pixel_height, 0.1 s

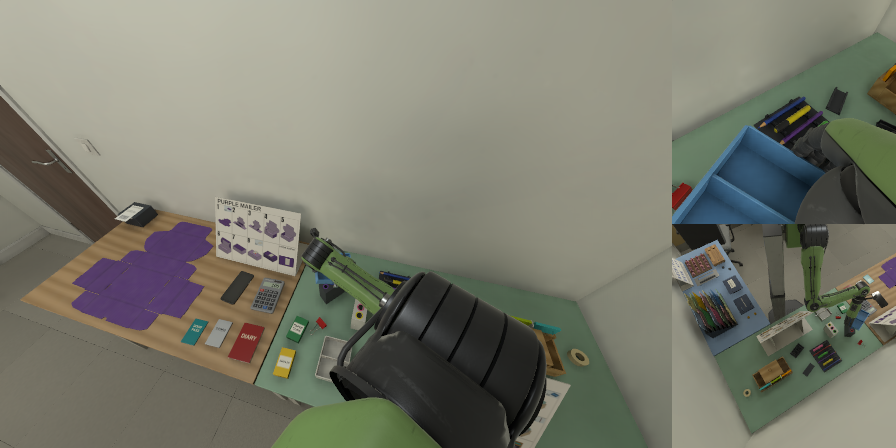R -3 674 426, -28 93 23, 95 25 17, 96, tips 17 -25 117, 22 116 118, 5 115 121, -12 115 118. Base. Head -49 46. Camera 914, 0 72 70, 100 0 0

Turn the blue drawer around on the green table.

R335260241497502494500t494511503i500481506m501486503r500487504
